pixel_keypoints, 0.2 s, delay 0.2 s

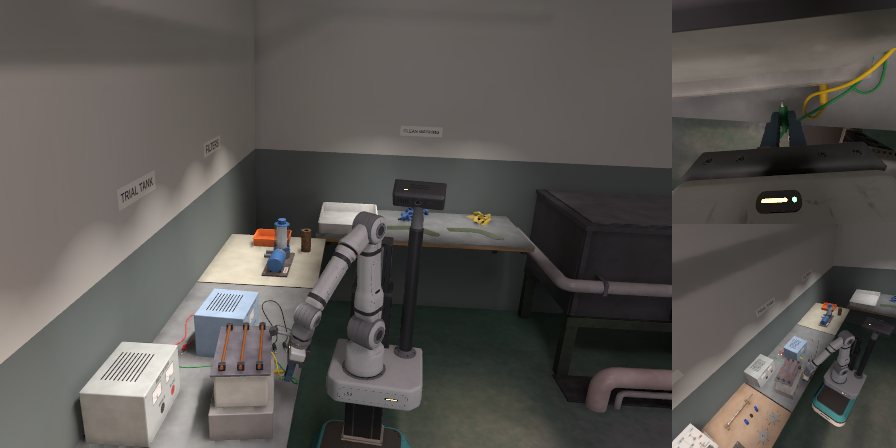R -154 488 1614, -30 91 28, -10 -32 94, 11. Base. Camera 1048, 4 -95 -31

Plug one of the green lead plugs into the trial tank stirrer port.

R457686498446737501446731494 B500500500
